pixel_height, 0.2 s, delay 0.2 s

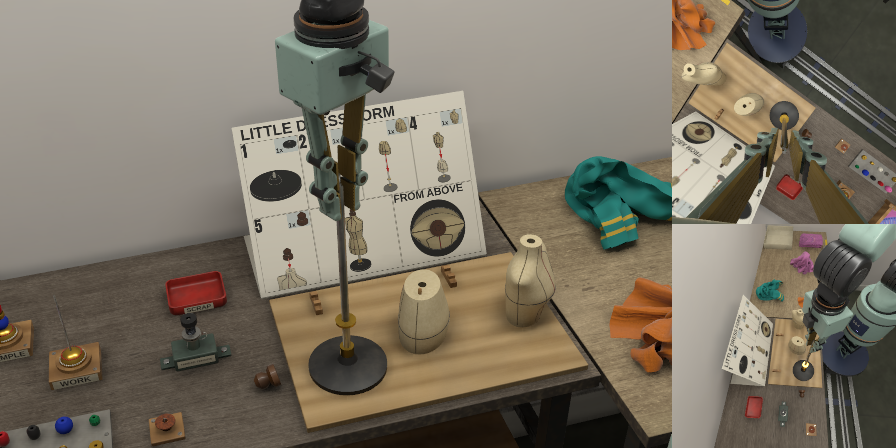R -25 674 991, 0 100 0, -74 0 -67, 22. Camera 1009, -3 59 81, 100 4 0

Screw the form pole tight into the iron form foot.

R339196335500425500500
